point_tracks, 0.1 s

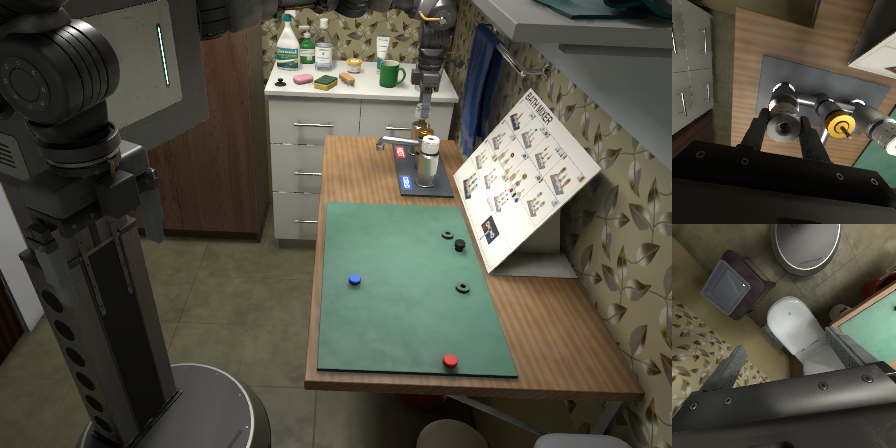R -242 39 537, -4 82 58, 44 -51 74, 110. L 250 -326 1402, -3 82 58, -2 58 -82, 41. Base. Camera 1561, 4 -82 -58
0: (85.3, 161.8, 0.468)
1: (62.8, 295.5, 0.489)
2: (156.0, 228.5, 0.585)
10: (428.3, 67.1, 1.333)
11: (423.7, 113.3, 1.377)
12: (421.0, 105.1, 1.426)
base: (0.000, 0.000, 0.000)

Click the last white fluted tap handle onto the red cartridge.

0: (86.8, 161.4, 0.468)
1: (64.2, 295.0, 0.489)
2: (157.1, 228.2, 0.585)
10: (428.5, 67.2, 1.333)
11: (423.6, 112.7, 1.381)
12: (421.3, 105.7, 1.423)
